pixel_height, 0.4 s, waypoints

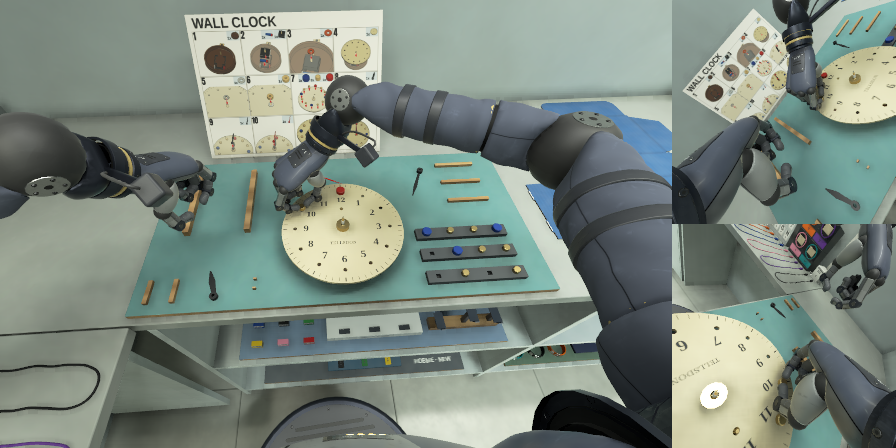R -69 466 385, 0 100 0, -90 0 -43, 2, tips 18 34 106, 19 57 108, 7 45 63, -10 43 56, -22 41 51. L -220 379 305, 0 100 0, -36 0 -93, 11, tips 17 -29 107, 18 -65 108, 7 -44 74, -10 -41 66, -21 -39 60. Camera 518, 0 80 60, 100 0 0

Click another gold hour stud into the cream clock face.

R300209046500500500498t501512493i503487491m500499500r500500500l501499501 L197211139500500500499t501500500i500500500m500500500r500500500l500500500
